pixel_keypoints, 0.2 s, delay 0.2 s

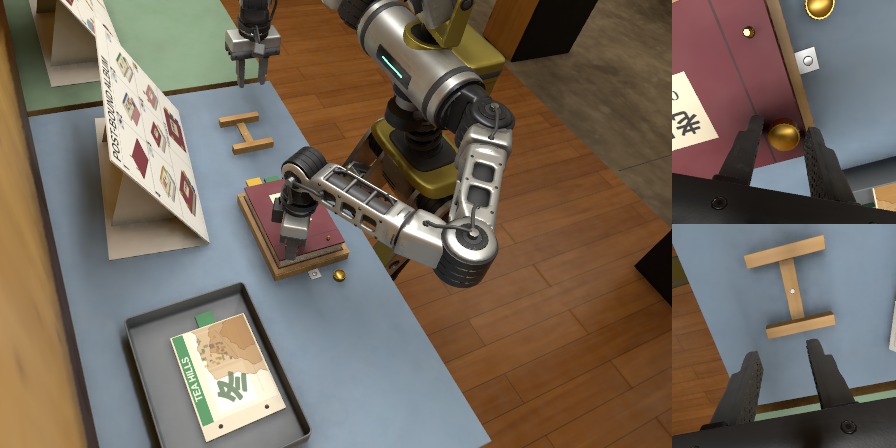R -196 -333 1240, -16 63 76, -89 24 -39, 39. L -85 41 1046, -16 63 76, -8 76 -64, 36. Base. Camera 906, 16 -63 -76

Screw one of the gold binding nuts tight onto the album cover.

R417214500427281500403286500 L462470500466543508446516492
